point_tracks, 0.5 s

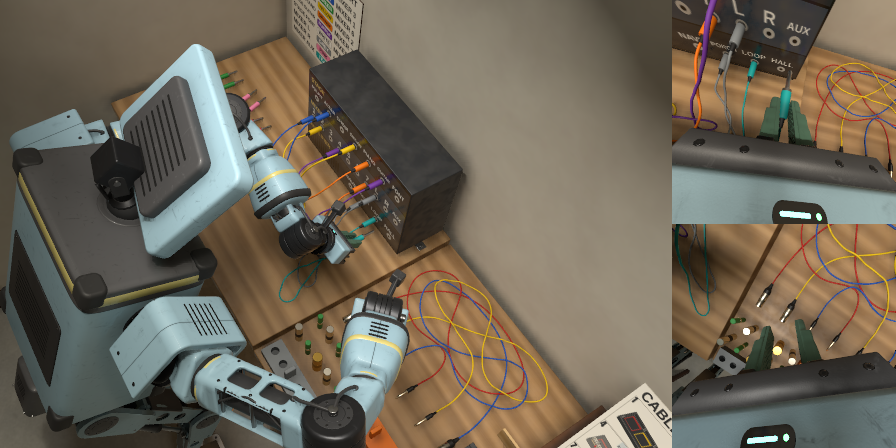R 91 207 1470, 3 19 98, 97 22 -7, 30. L 42 39 1605, 57 4 82, 56 72 -42, 12. Base. Camera 1519, 5 -54 -84
0: (378.7, 314.1, 1.352)
1: (365.6, 314.6, 1.471)
2: (387.7, 319.9, 1.468)
10: (323.4, 238.3, 1.506)
11: (356.3, 244.2, 1.598)
12: (348.7, 234.4, 1.612)
base: (0.000, 0.000, 0.000)

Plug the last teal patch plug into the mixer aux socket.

0: (378.8, 314.2, 1.352)
1: (365.7, 314.7, 1.471)
2: (387.8, 319.9, 1.468)
10: (342.5, 230.4, 1.537)
11: (372.9, 234.7, 1.631)
12: (368.2, 228.8, 1.639)
